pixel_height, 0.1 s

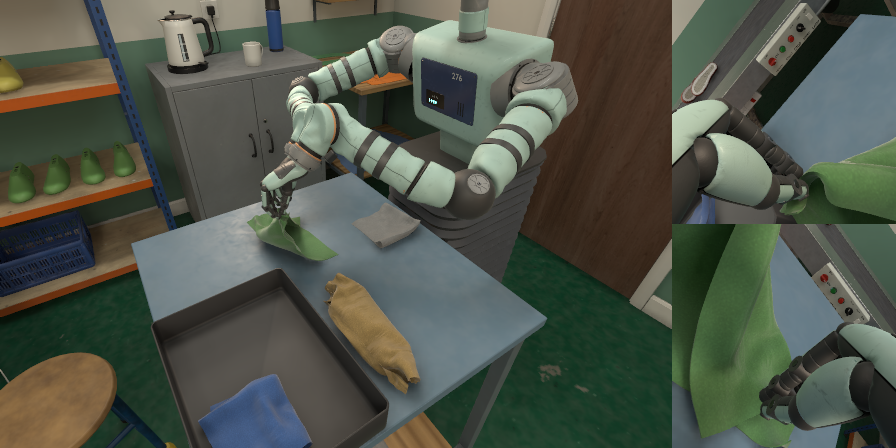R -133 523 776, -3 100 -2, -77 -4 -64, 0, tips 12 35 105, 18 41 105, 3 41 105. L -123 442 628, -7 100 -3, 88 7 46, 0, tips 10 -32 105, 14 -45 106, 3 -42 105. Base. Camera 576, -1 60 80, 100 1 0

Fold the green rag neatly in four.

R286205049501500499501t501503499i499500500m500500500 L277210134t504480492i502514494m501505497 B500500500
